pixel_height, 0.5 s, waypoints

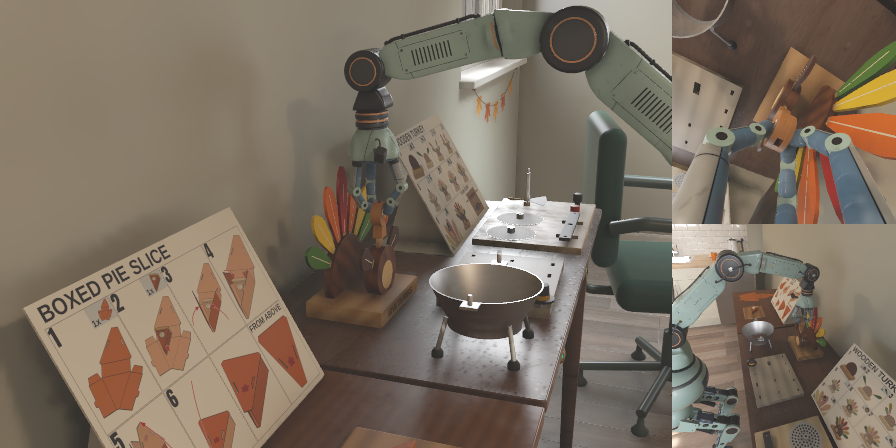R 63 364 1336, 3 100 -1, -91 3 41, 12, tips 0 -21 146, 6 9 141, -5 9 141. Base. Camera 560, -1 28 96, 100 3 0

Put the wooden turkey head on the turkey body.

R375215180500500500488t500507498i496496497m504496497 B500500500
